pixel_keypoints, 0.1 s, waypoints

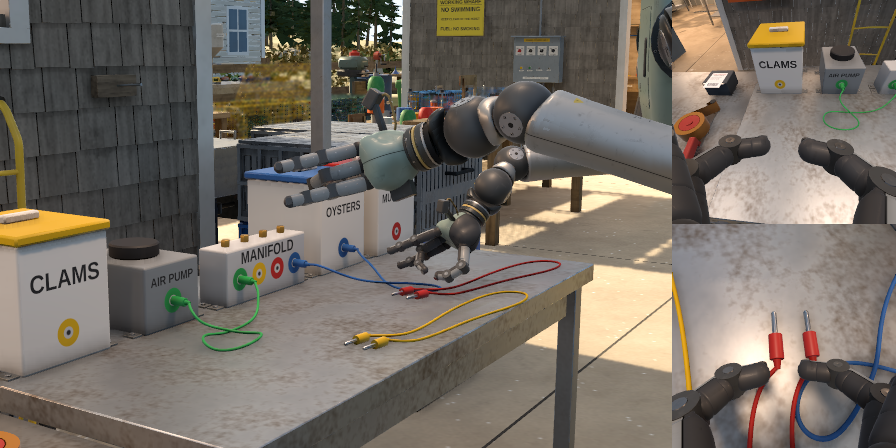R 185 103 1968, -59 77 -25, -66 -27 70, 21, tips 0 -20 129, 23 103 129, 0 19 131, -23 98 133. L -22 -48 1336, -83 31 46, 48 -1 88, 22, tips 0 21 129, 23 -99 132, 0 -19 131, -23 -100 131. Base. Camera 1286, 0 -98 -17

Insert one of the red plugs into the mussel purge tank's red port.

R622514498595588499582580497t500500500i500500500m500500500r500504496 L559400500490446500475445500t500500500i500496496m500499500r500498498 B500500500
